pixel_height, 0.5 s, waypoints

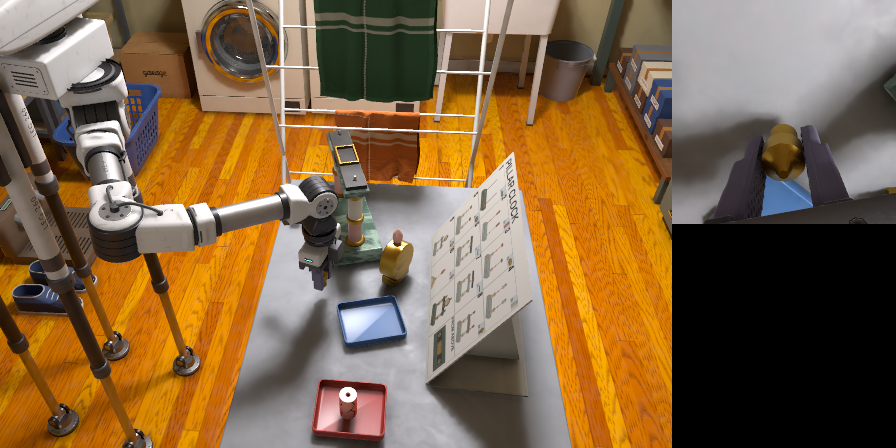R -50 949 913, 1 100 0, 39 0 92, 27. Camera 1005, -1 66 75, 100 2 0

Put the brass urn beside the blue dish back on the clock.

R327217202500470500473
